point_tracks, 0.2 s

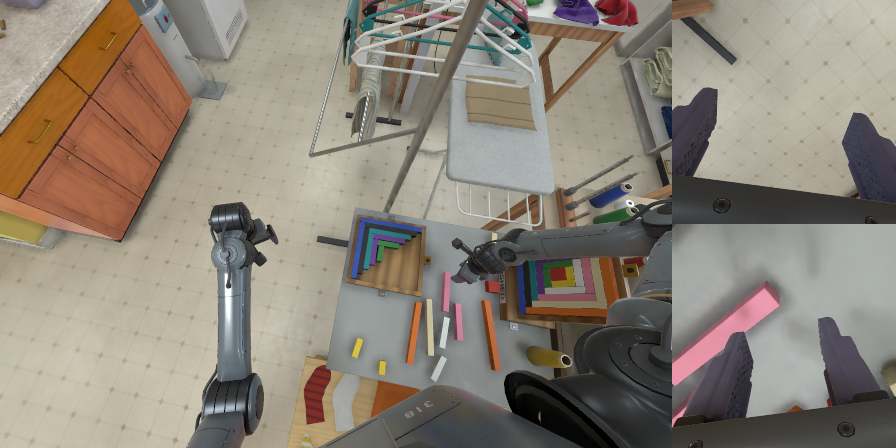R 436 171 911, 0 36 93, 64 -71 28, 50. L -229 65 764, 0 36 93, -91 38 -15, 94. Base. Camera 1864, 0 -36 -93
0: (476.2, 264.4, 0.799)
1: (453.8, 279.6, 0.901)
2: (464.1, 264.2, 0.921)
10: (243.7, 231.5, 0.652)
11: (238.3, 252.7, 0.755)
12: (275.4, 237.6, 0.772)
base: (0.000, 0.000, 0.000)

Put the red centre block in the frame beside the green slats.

0: (496.6, 270.4, 0.793)
1: (474.0, 286.3, 0.893)
2: (479.4, 268.1, 0.916)
10: (243.7, 231.6, 0.652)
11: (238.3, 252.7, 0.755)
12: (275.4, 237.6, 0.772)
